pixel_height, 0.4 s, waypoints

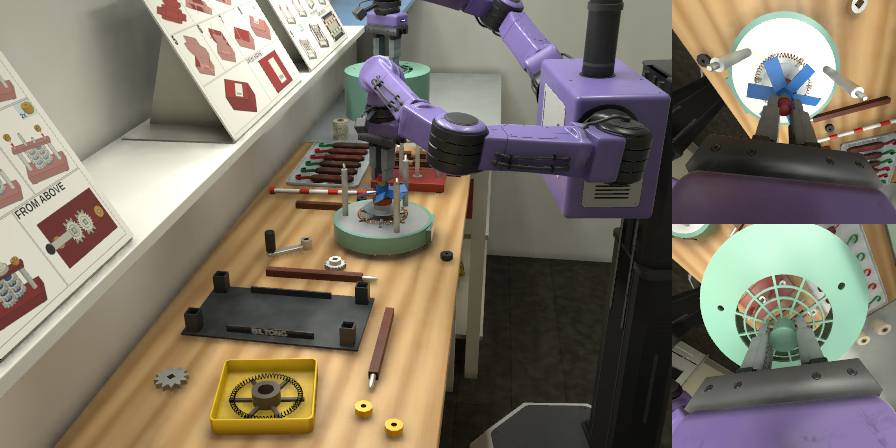R 116 384 1825, 0 100 0, -74 0 67, 35. L 82 550 1477, 0 100 0, -75 0 66, 19. Base. Camera 704, -1 41 91, 100 3 0

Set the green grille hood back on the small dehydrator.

R386062320500500500490 L381177143500500500481 B500500500
